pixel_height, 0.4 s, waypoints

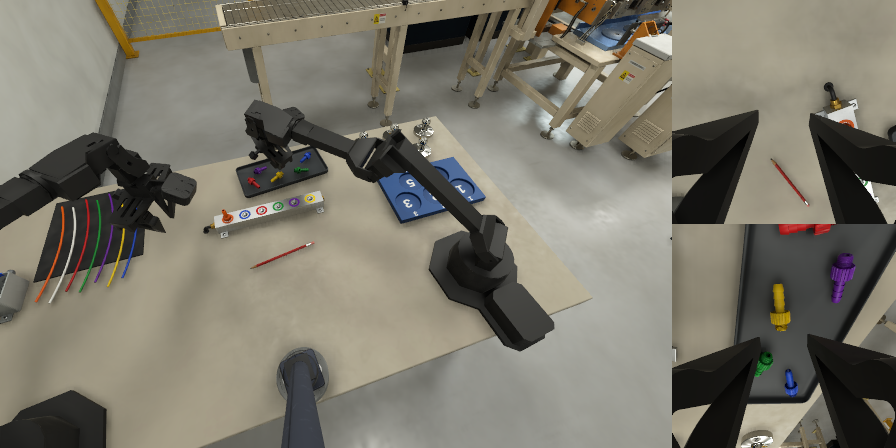R -172 585 624, 4 97 25, -67 -16 72, 35. L -367 507 357, 1 100 0, 14 0 99, 38. Camera 657, 0 82 57, 100 0 0

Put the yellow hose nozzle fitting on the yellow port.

R276164061500501500500
